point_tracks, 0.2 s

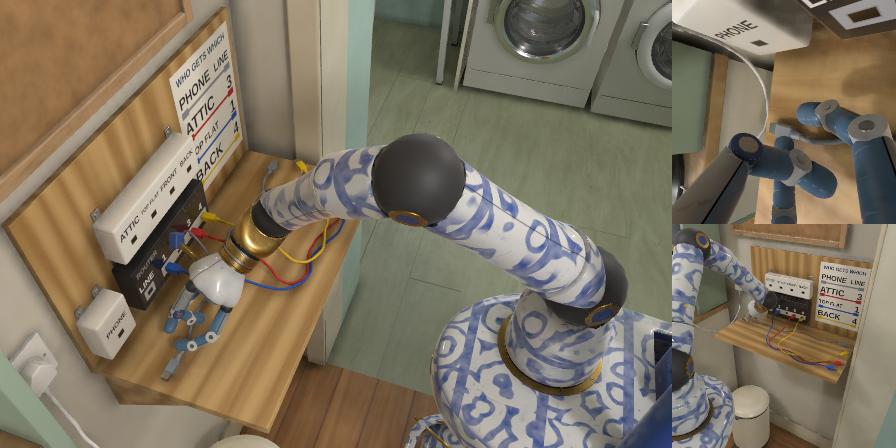R -256 171 909, -66 75 10, 46 29 84, 31, tips 0 29 102, 18 10 146, -18 11 146. Base. Camera 827, 0 -68 -73
0: (220.2, 275.7, 0.896)
1: (159.7, 330.1, 0.887)
2: (182.5, 334.5, 0.930)
3: (0.000, 0.029, 0.102)
4: (0.018, 0.010, 0.146)
5: (-0.018, 0.011, 0.146)
base: (0.000, 0.000, 0.000)

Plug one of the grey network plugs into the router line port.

0: (217.0, 278.1, 0.899)
1: (159.8, 337.1, 0.883)
2: (181.9, 340.3, 0.928)
3: (0.000, 0.028, 0.102)
4: (0.018, 0.010, 0.147)
